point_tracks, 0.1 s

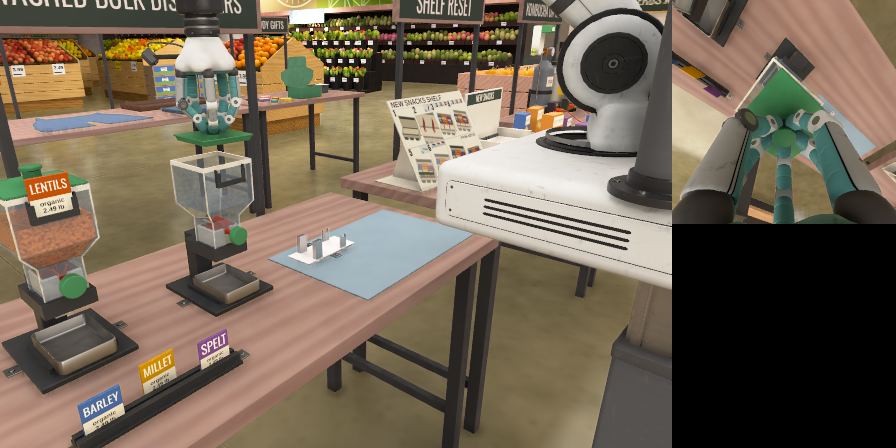R -226 -183 886, 2 93 36, 82 -22 53, 17, tips 0 -17 146, 17 -5 146, 10 14 146, -9 13 146, -15 -5 146. Base. Camera 480, -1 -93 -36
0: (203.9, 53.5, 0.843)
1: (201.7, 124.1, 0.876)
2: (221.3, 121.8, 0.896)
3: (0.000, -0.017, 0.146)
4: (0.017, -0.005, 0.146)
5: (0.010, 0.014, 0.146)
6: (-0.009, 0.013, 0.146)
7: (-0.015, -0.005, 0.146)
base: (0.000, 0.000, 0.000)

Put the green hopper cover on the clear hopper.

0: (199.4, 62.4, 0.840)
1: (201.0, 132.4, 0.877)
2: (212.8, 130.9, 0.889)
3: (0.000, -0.006, 0.139)
4: (-0.001, 0.000, 0.136)
5: (0.000, 0.000, 0.136)
6: (0.003, -0.001, 0.135)
7: (0.000, 0.001, 0.137)
